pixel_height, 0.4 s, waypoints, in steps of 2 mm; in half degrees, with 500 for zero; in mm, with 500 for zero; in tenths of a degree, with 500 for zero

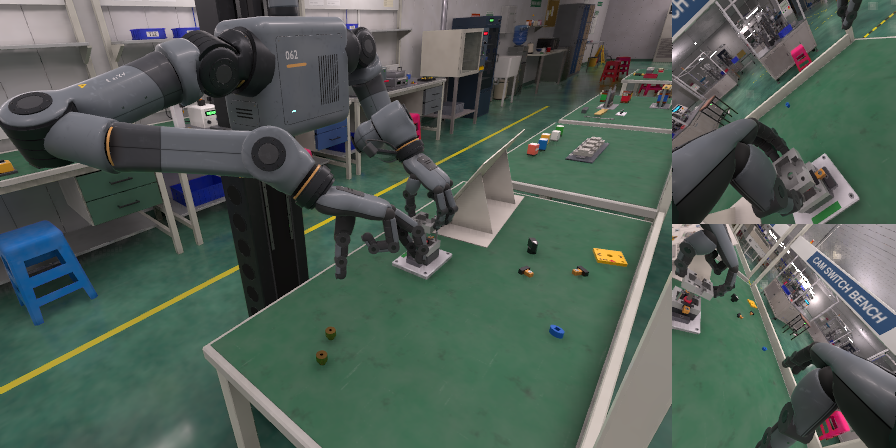R 50 305 464, 22 95 -21, 98 -21 4, 96, tips 17 -13 122, 29 105 124, 6 107 124, -13 40 67. L 181 364 722, 0 100 0, -73 0 68, 49, tips 17 -12 124, 26 -78 125, 6 -78 125, -14 -43 56. Base. Camera 1163, -2 46 89, 100 5 0

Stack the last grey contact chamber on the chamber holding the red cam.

R378261429t500500500i501502499m500500500r500500500 L425220395500502501485t501480497i499510499m500510498r500500500 B500500500
